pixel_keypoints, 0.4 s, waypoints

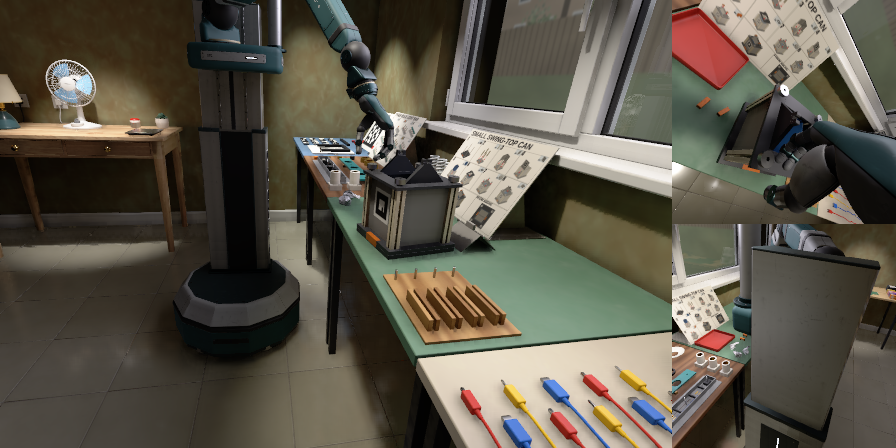R 84 -186 922, -35 93 11, 94 35 -4, 32, tips 15 23 124, 24 70 125, 6 70 126. Base. Camera 1095, 5 -93 -36

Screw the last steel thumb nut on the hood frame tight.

R544332538527380464539399512t500500500m500500499
